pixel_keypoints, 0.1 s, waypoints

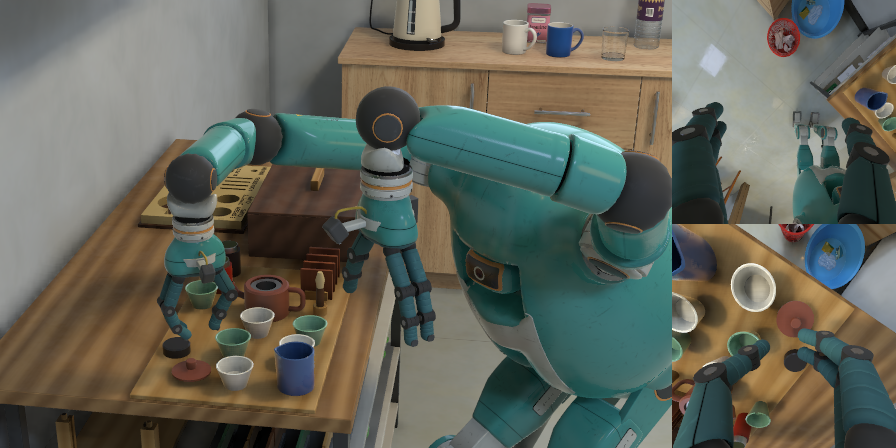R -207 151 1639, 0 92 39, -91 16 -38, 30, tips 0 -24 146, 12 23 147, -12 23 147. L 57 98 1303, 0 92 39, -52 -34 78, 126, tips 0 75 145, 12 -74 147, -12 -74 147. Base. Camera 876, 0 -92 -39

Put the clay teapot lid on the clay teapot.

R354553497375656497340666496t500501500i500499500m500500500 L548482500 B500499499
